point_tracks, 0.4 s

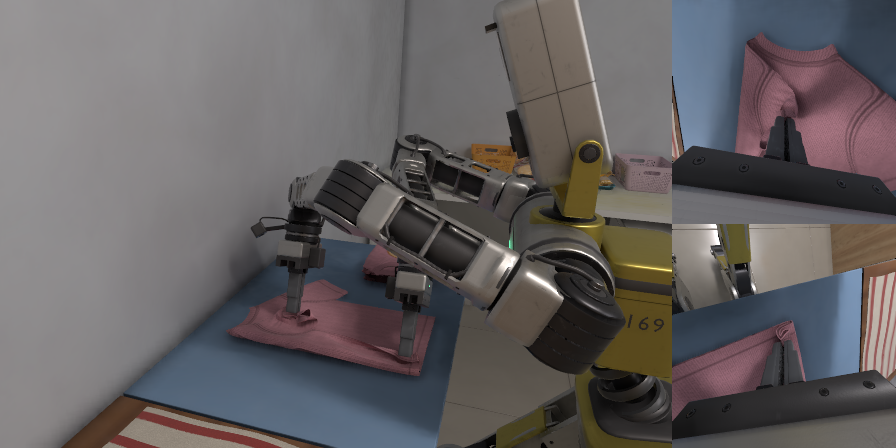R 115 205 841, -16 97 -16, -26 -20 -94, 3. L -79 152 956, -12 99 -1, 29 5 96, 3. Base. Camera 492, 2 -95 -32
0: (415.0, 275.5, 0.861)
1: (405.9, 347.8, 0.852)
2: (404.0, 348.2, 0.830)
10: (300.5, 240.8, 0.958)
11: (294.8, 304.1, 0.967)
12: (290.3, 305.4, 0.945)
base: (0.000, 0.000, 0.000)

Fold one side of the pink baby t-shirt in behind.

0: (415.3, 277.2, 0.864)
1: (405.9, 349.3, 0.854)
2: (403.9, 349.4, 0.829)
10: (301.5, 246.0, 0.965)
11: (295.3, 309.0, 0.972)
12: (291.0, 310.1, 0.950)
